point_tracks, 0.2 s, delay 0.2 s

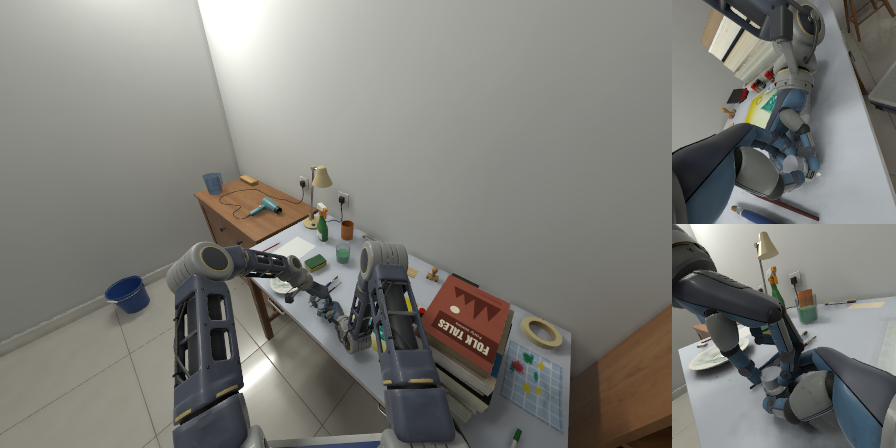R -57 341 889, -83 20 52, 36 -51 78, 21, tips 12 23 104, 20 56 105, 5 57 105, -9 36 47. L -60 319 874, 0 83 56, -100 -2 2, 18, tips 13 -24 104, 20 -54 106, 5 -55 105, -9 -35 49. Camera 794, 0 -83 -56
0: (346.6, 308.9, 0.827)
1: (318.5, 313.3, 0.873)
2: (322.7, 304.9, 0.905)
3: (0.012, 0.023, 0.104)
4: (0.020, 0.056, 0.105)
5: (0.005, 0.057, 0.105)
6: (-0.009, 0.036, 0.047)
10: (318.3, 283.9, 0.808)
11: (314.7, 304.6, 0.875)
12: (324.4, 304.9, 0.874)
13: (0.013, -0.024, 0.104)
14: (0.020, -0.054, 0.106)
15: (0.005, -0.055, 0.105)
16: (-0.009, -0.035, 0.049)

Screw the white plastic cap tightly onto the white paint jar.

0: (346.7, 309.0, 0.827)
1: (319.3, 311.7, 0.879)
2: (322.0, 306.5, 0.899)
3: (0.014, 0.045, 0.097)
4: (0.019, 0.044, 0.102)
5: (0.005, 0.046, 0.102)
10: (318.3, 285.1, 0.812)
11: (317.2, 304.8, 0.883)
12: (322.1, 306.9, 0.875)
13: (0.014, -0.049, 0.094)
14: (0.018, -0.039, 0.100)
15: (0.005, -0.045, 0.101)
16: (-0.009, -0.035, 0.048)
